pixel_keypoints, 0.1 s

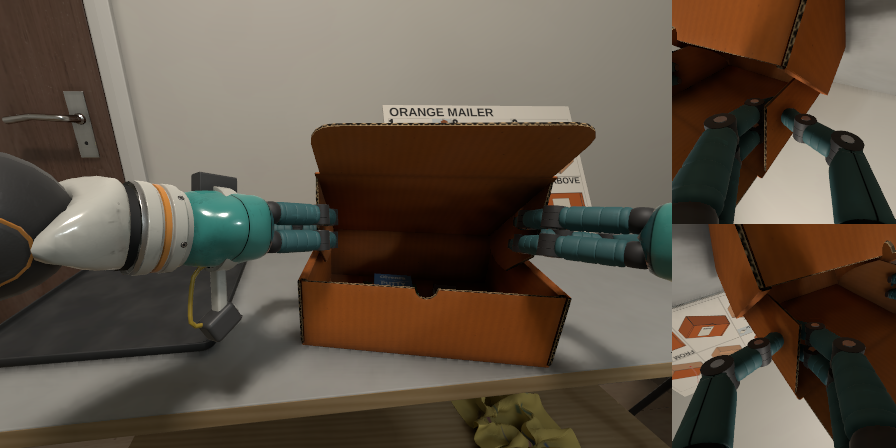R 196 12 285, -39 -3 92, -90 -17 -39, 2, tips 0 -9 144, 12 11 148, -12 9 147. L -21 7 317, 62 2 78, -78 6 62, 0, tips 0 6 144, 12 -8 147, -12 -9 147. Base. Head 10 19. Camera 227, 0 -95 -32

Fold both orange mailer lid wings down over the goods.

R887536489708519490693513477t500497500i500503500m500504500 L378512510474515506488514506t500483491i500523486m500519490 B500500500
